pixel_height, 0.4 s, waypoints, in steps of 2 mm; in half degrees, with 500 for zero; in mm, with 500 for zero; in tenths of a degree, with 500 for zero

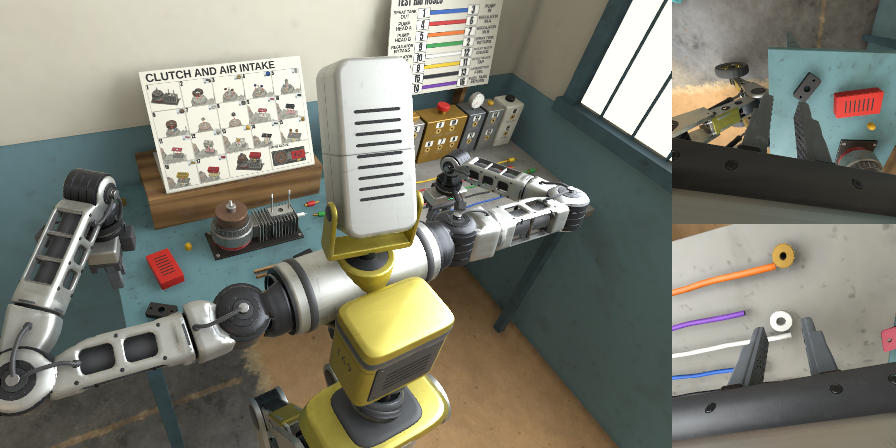R 381 892 988, 0 100 0, -90 0 -44, 34. L -337 717 575, 0 100 0, -25 0 97, 23. Base. Camera 1696, 7 68 73, 99 -10 0

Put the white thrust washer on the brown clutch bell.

R432228386500501500500 L117275489 B500500500
